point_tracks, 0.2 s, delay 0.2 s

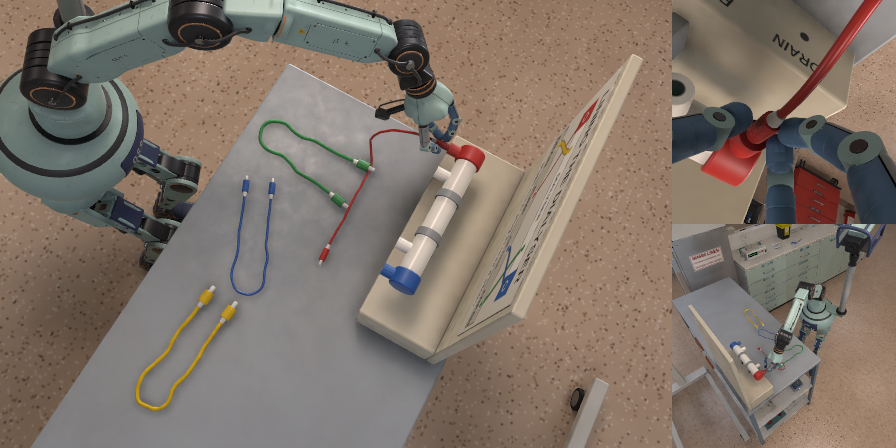R 214 -178 1348, 37 50 78, 39 -85 36, 13, tips 0 -31 144, 5 1 145, -8 1 147. Base. Camera 1393, 7 -30 -95
0: (424.8, 96.5, 1.254)
1: (437.8, 141.6, 1.342)
2: (443.3, 128.6, 1.354)
3: (0.000, -0.031, 0.144)
4: (0.005, 0.001, 0.145)
5: (-0.008, 0.001, 0.147)
base: (0.000, 0.000, 0.000)

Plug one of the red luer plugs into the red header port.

0: (424.9, 97.5, 1.254)
1: (437.5, 143.6, 1.341)
2: (443.8, 128.5, 1.355)
3: (0.000, -0.038, 0.146)
4: (0.004, 0.003, 0.145)
5: (-0.007, 0.004, 0.147)
